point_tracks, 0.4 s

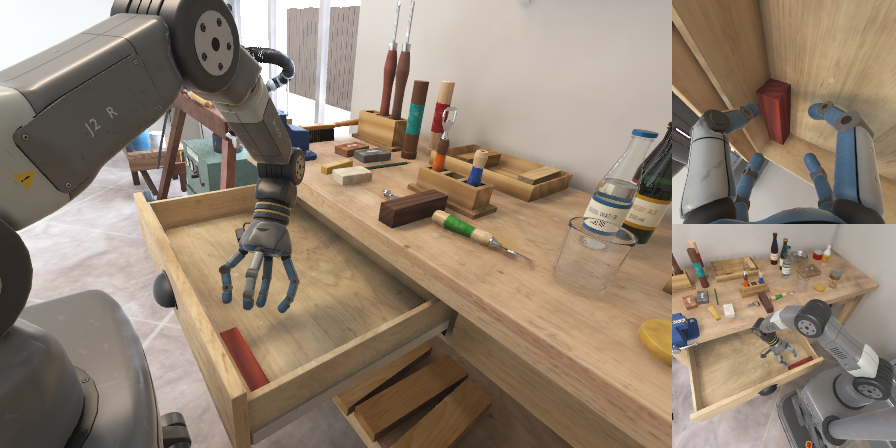R -128 122 550, -15 97 -19, 99 15 -3, 73, tips 0 -44 123, 43 0 123, 0 43 123, -43 0 123. Camera 1177, 7 -88 -47
0: (268.8, 226.3, 0.573)
1: (225.8, 295.0, 0.551)
2: (283.5, 304.2, 0.548)
3: (0.000, -0.044, 0.123)
4: (0.043, 0.000, 0.123)
5: (0.000, 0.043, 0.123)
6: (-0.043, 0.000, 0.123)

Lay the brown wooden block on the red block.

0: (280.3, 188.3, 0.565)
1: (248.7, 262.2, 0.540)
2: (308.5, 262.0, 0.564)
